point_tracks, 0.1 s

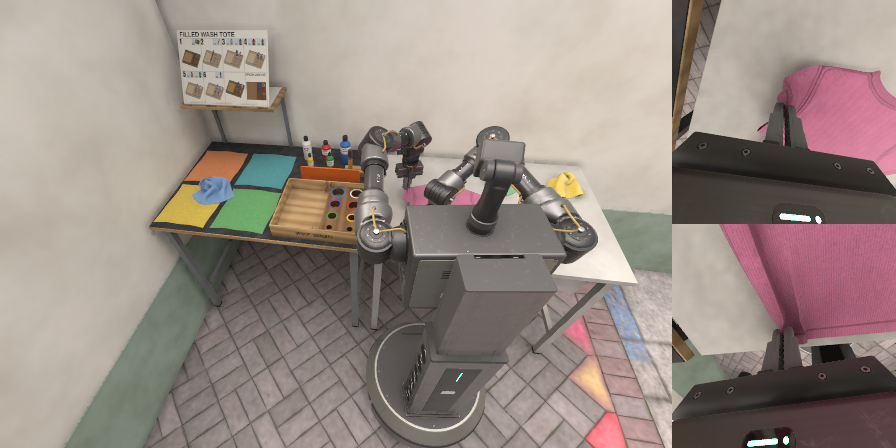R 328 88 1299, -10 64 76, 98 19 -4, 3. L 322 -173 1474, 5 67 74, 99 -15 6, 5. Base. Camera 1855, -6 -67 -74
0: (426.2, 225.9, 1.207)
1: (414.0, 244.3, 1.299)
2: (419.7, 245.5, 1.298)
10: (408.8, 163.7, 1.385)
11: (408.4, 184.5, 1.475)
12: (403.2, 185.3, 1.474)
base: (0.000, 0.000, 0.000)

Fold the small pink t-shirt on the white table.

0: (431.1, 225.9, 1.204)
1: (416.4, 243.9, 1.294)
2: (421.3, 245.1, 1.295)
10: (415.8, 161.6, 1.370)
11: (415.3, 182.9, 1.459)
12: (409.3, 183.3, 1.460)
